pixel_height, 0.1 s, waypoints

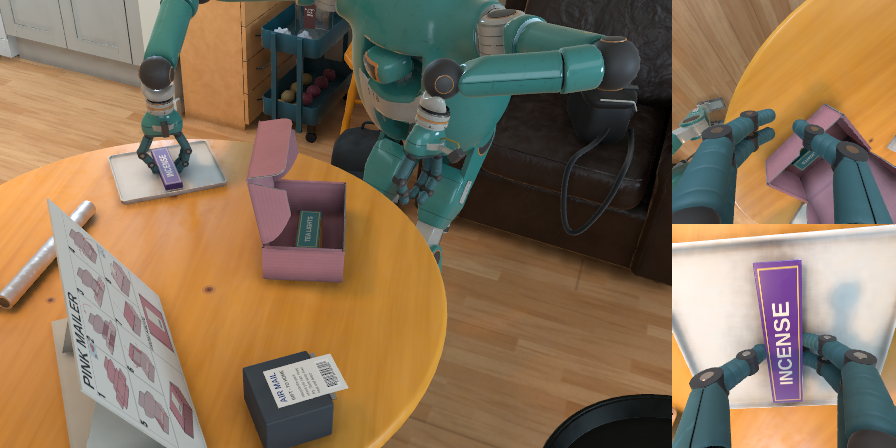R -355 948 1459, -1 100 0, 93 0 37, 34, tips 0 -26 145, 12 25 146, -12 26 146. L 177 810 1171, -15 98 -14, -74 -21 -64, 19, tips 0 18 145, 12 -17 147, -12 -17 147. Base. Camera 970, 2 60 80, 100 -4 0

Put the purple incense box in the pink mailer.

R165158039500500500485t500515495i500488497m500486496 L410195160500500500499t500500500i500499500m500500500 B500500500
